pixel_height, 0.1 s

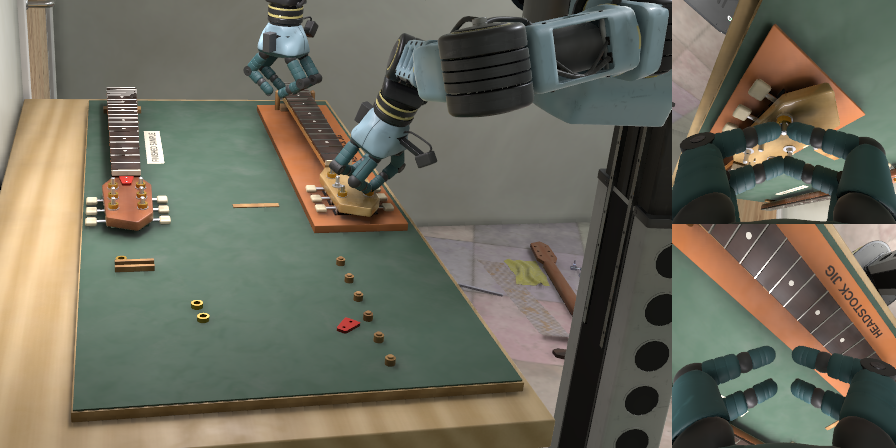R -63 472 1614, 0 100 0, 84 0 -54, 13, tips 19 -15 109, 19 15 109, -19 14 109, -19 -14 109. L 67 516 1329, -29 93 23, -63 0 -78, 4, tips 19 10 109, 19 -10 109, -19 -5 107, -19 5 107. Base. Camera 574, 3 40 92, 100 -7 0

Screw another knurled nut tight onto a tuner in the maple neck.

R280098102500500500499t500500500i500500500m500500500r500500500 L363186056500563500496t500488490i500518484m500513488r500487488 B500500500
